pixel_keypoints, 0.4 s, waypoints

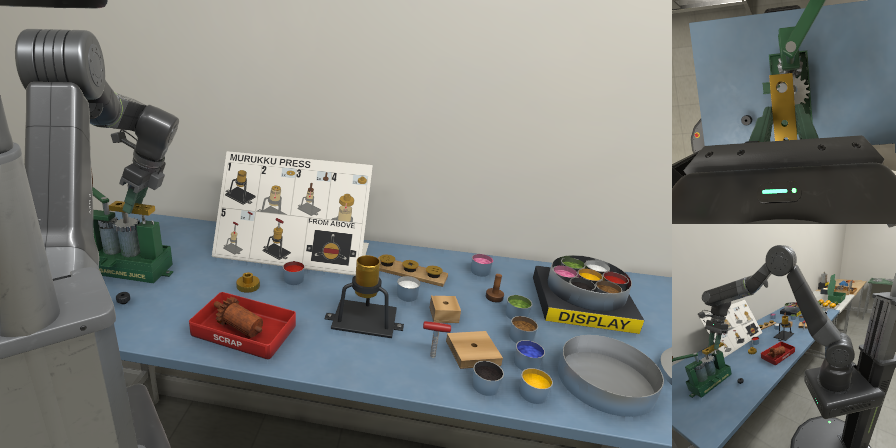R -499 -48 1238, -45 76 46, 21 -42 89, 32. Base. Camera 1533, 3 -90 -43

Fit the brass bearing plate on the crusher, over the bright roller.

R316418519299481522307471515 B500500500
